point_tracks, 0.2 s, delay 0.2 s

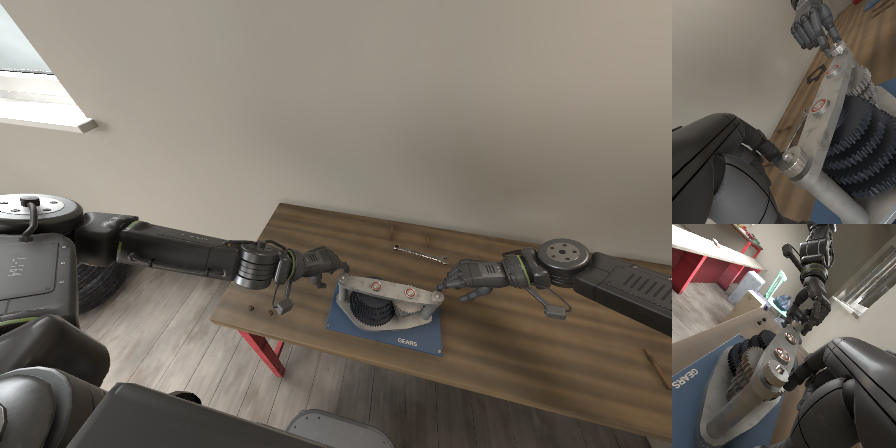R 260 157 524, -32 62 71, -94 -32 -14, 35, tips 13 8 105, 11 73 105, 6 37 63, -8 34 55, -18 33 50. L -4 128 553, 29 55 78, -85 52 -5, 33, tips 13 -8 104, 13 -71 105, 6 -37 63, -8 -34 55, -18 -33 50. Base. Camera 1425, 0 -69 -72
0: (494.1, 267.2, 0.438)
1: (461.4, 296.6, 0.528)
2: (440.2, 289.7, 0.520)
3: (0.013, 0.008, 0.105)
4: (0.011, 0.073, 0.105)
5: (0.006, 0.037, 0.063)
6: (-0.008, 0.034, 0.055)
7: (-0.018, 0.033, 0.050)
10: (315.3, 254.3, 0.460)
11: (323.9, 282.9, 0.552)
12: (343.0, 271.0, 0.555)
13: (0.013, -0.008, 0.104)
14: (0.013, -0.071, 0.105)
15: (0.006, -0.037, 0.063)
16: (-0.008, -0.034, 0.055)
17: (-0.018, -0.033, 0.050)
base: (0.000, 0.000, 0.000)

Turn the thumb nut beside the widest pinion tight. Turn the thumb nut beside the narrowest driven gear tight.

0: (501.9, 279.8, 0.421)
1: (466.2, 307.9, 0.510)
2: (445.4, 301.3, 0.503)
3: (0.013, 0.008, 0.104)
4: (0.014, 0.068, 0.106)
10: (315.7, 254.5, 0.459)
11: (324.2, 283.1, 0.551)
12: (343.4, 271.2, 0.554)
13: (0.013, -0.007, 0.105)
14: (0.013, -0.070, 0.105)
16: (-0.008, -0.033, 0.055)
